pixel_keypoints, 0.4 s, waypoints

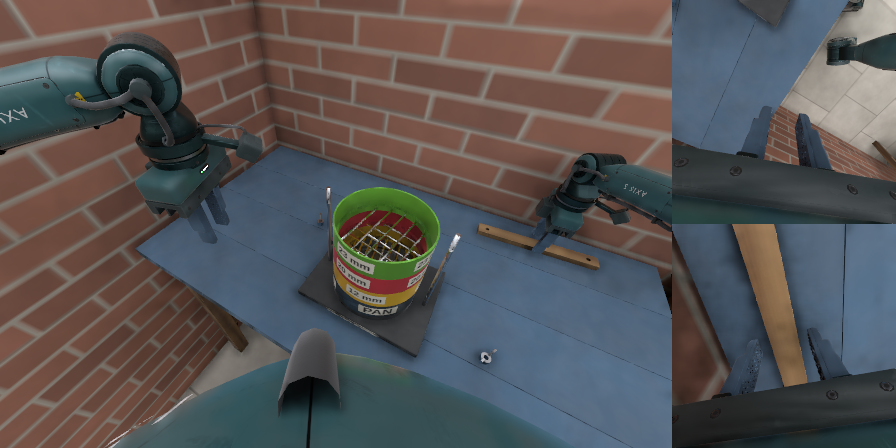R 509 40 663, 0 70 72, -44 64 -63, 52. L -185 3 402, -1 70 72, -20 70 -68, 28. Base. Head -4 46. Camera 532, 0 -70 -72

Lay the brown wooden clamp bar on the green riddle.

R726475516696513513698542515 L346399500 B500500500 E500500
